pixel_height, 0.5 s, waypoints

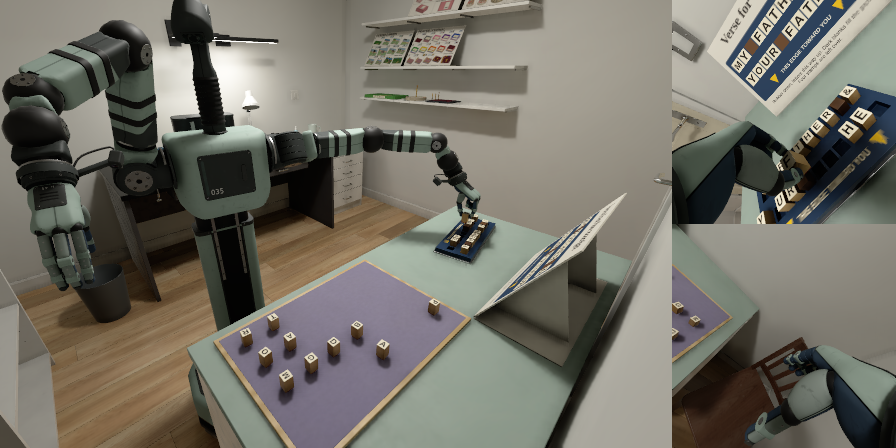R -371 256 389, 1 100 0, 52 -1 -85, 81, tips 13 -10 103, 18 89 104, 3 90 105, -11 90 102. L 454 468 998, 0 100 -1, -79 0 61, 7, tips 13 -26 104, 13 -53 105, 5 -38 52, -8 -36 47. Base. Camera 561, 0 45 89, 100 1 0

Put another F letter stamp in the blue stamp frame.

R092264302501500501500 L467216085501500501493t502485495i503515495m500500500r500500500 B498499500
